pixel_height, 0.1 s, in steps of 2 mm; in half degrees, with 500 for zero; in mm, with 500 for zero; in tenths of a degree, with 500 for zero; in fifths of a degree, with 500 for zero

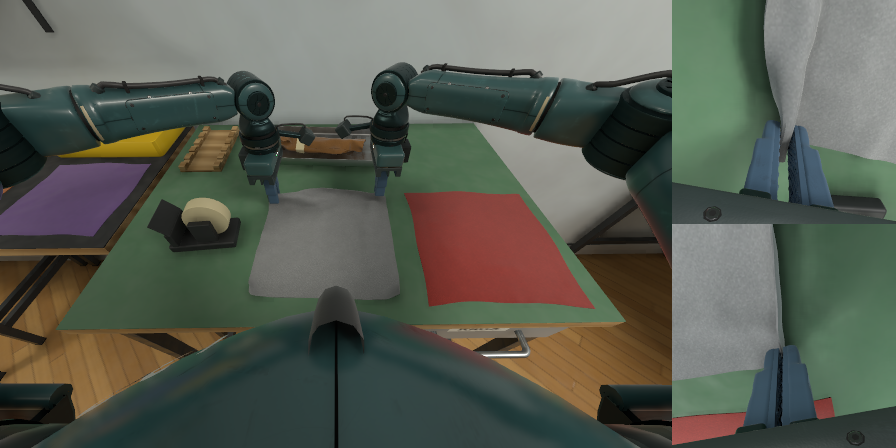R 98 365 409, 1 100 -5, -1 5 100, 2. L -138 372 396, -1 100 -4, 0 -4 -100, 9. Base. Head 0 50. Camera 1226, 0 77 64, 100 0 0

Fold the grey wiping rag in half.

R380188438502500500498 L271194434501500500496 E501500
